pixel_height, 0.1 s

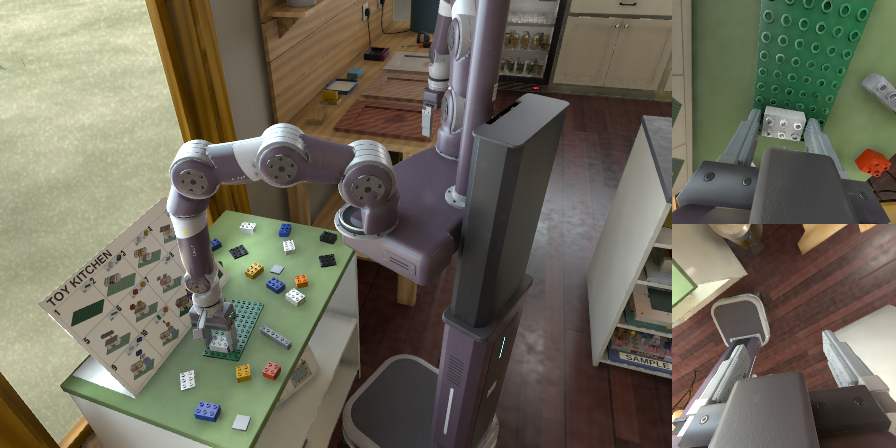R 278 640 1337, 0 100 0, 67 0 74, 94. L -335 919 756, 0 100 0, 98 0 -21, 57. Base. Camera 945, -3 60 80, 100 5 0

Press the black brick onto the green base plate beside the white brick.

R435125305500500500500 L219336042 B500500500
